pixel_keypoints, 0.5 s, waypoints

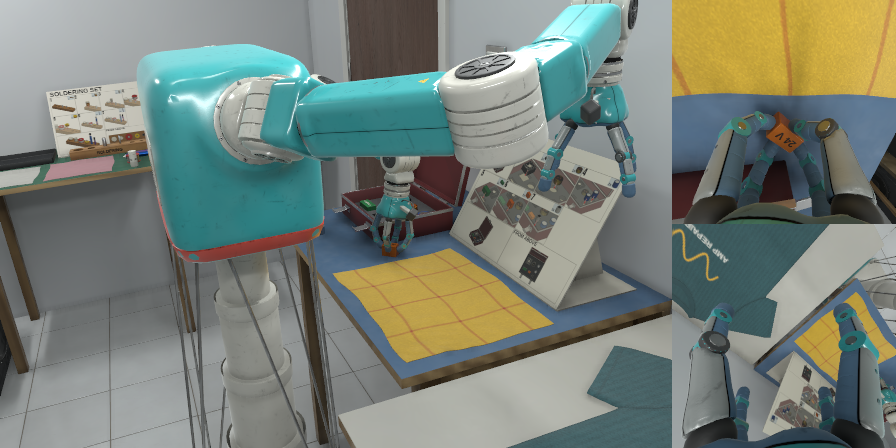R 353 -69 836, 7 93 37, -34 -33 88, 126, tips 0 -73 123, 72 0 123, 0 72 123, -72 0 123. L 131 50 1434, -7 94 33, -42 27 -87, 17, tips 0 16 123, 22 0 124, 0 -14 122, -23 0 124. Base. Camera 620, -7 -92 -37

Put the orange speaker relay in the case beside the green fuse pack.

L557417488550492494554488485t500489494i479500489m500513494r520500491 B500500500
